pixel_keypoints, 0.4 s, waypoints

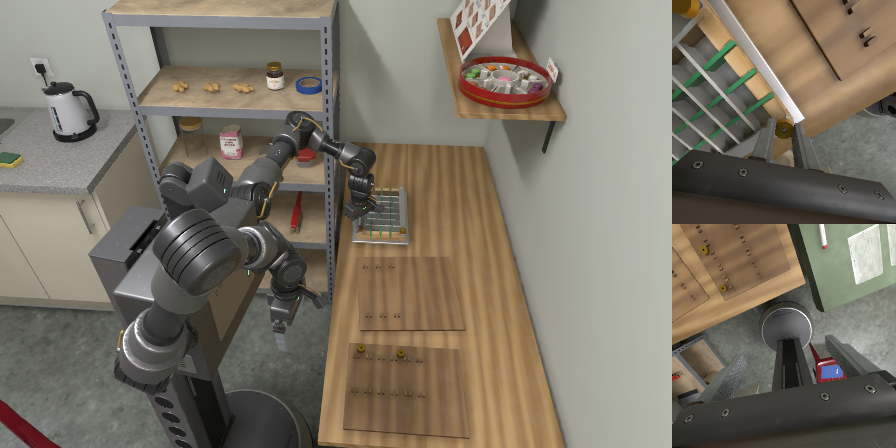R -104 236 1152, 1 75 66, -25 64 -73, 110. L 87 12 1815, 1 75 66, -79 41 -45, 23. Base. Camera 1268, -1 -75 -66

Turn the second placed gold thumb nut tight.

R451598500 L523465500520505504525502496 B500500500
